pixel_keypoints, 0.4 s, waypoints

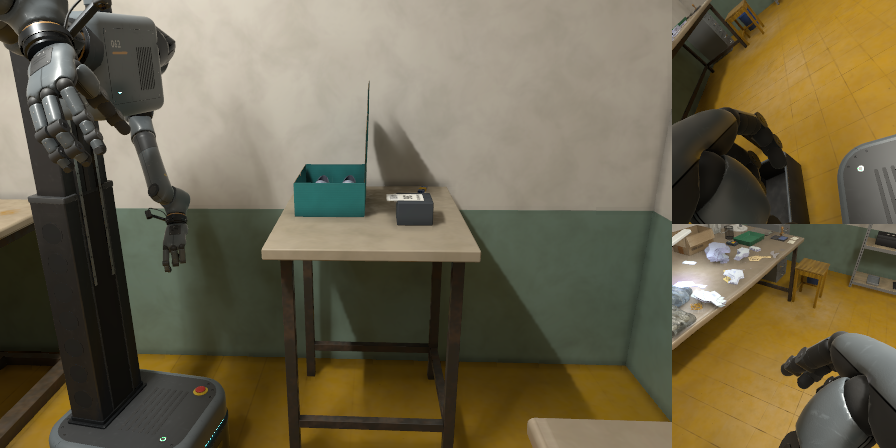R -302 -114 702, 50 79 36, 2 41 -91, 96, tips 17 -13 122, 29 106 123, 6 107 125, -18 107 121. L -500 137 1642, 3 96 28, -19 -27 95, 29, tips 17 -15 108, 27 -78 109, 6 -44 75, -13 -40 67. Base. Camera 1318, -1 -95 -31

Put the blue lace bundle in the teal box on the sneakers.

R209248501284357487258385515t500500500i500500500m500440466r505440474 L334509500339560503337570497t499500500i500500500m500500500r500500500
